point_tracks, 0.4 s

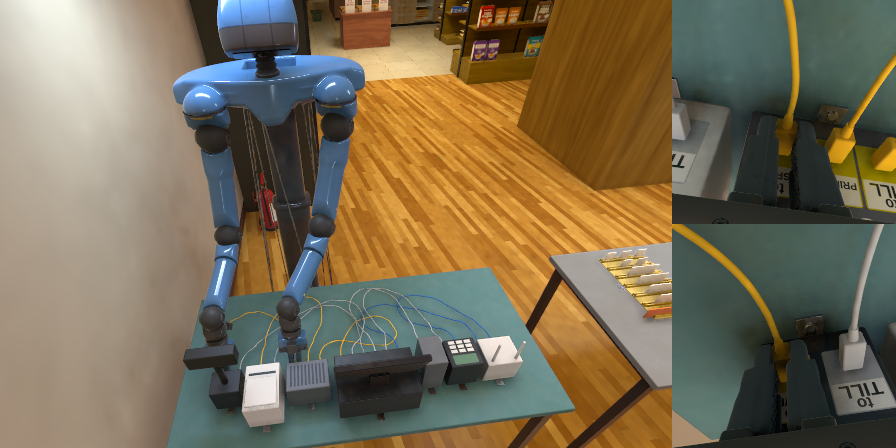R -385 519 1196, 8 95 31, 99 -10 5, 11. L -139 491 1208, 9 95 31, 99 -11 5, 14. Base. Camera 1195, -5 -76 -64
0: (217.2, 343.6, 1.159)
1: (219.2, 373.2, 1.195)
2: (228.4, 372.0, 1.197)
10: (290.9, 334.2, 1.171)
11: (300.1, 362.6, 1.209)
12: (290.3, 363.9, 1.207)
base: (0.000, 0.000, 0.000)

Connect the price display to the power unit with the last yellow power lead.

0: (216.6, 344.3, 1.151)
1: (220.1, 374.5, 1.185)
2: (226.0, 373.7, 1.186)
10: (290.8, 335.0, 1.163)
11: (297.7, 364.4, 1.198)
12: (292.0, 365.1, 1.197)
